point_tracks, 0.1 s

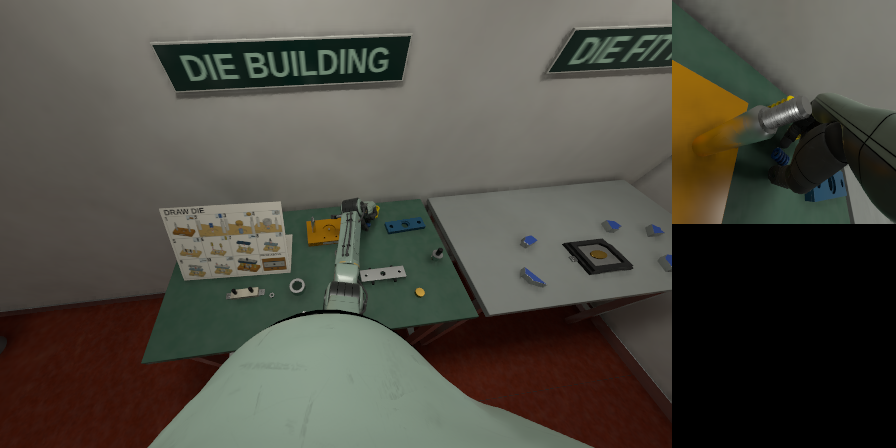R 147 -1 1050, 31 65 70, 27 -76 59, 18, tips 19 30 149, 20 82 150, 8 53 90, -13 48 79. Base. Head -6 52. Camera 846, 0 -62 -79
0: (360.3, 204.7, 0.967)
1: (365.5, 225.9, 1.039)
2: (367.0, 219.6, 1.061)
3: (0.019, 0.030, 0.149)
4: (0.020, 0.082, 0.150)
5: (0.008, 0.053, 0.090)
6: (-0.013, 0.048, 0.079)
base: (0.000, 0.000, 0.000)
head: (-0.101, 0.909)

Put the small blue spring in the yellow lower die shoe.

0: (360.3, 205.3, 0.969)
1: (365.5, 226.2, 1.042)
2: (366.9, 220.4, 1.063)
3: (0.020, 0.034, 0.149)
4: (0.020, 0.081, 0.150)
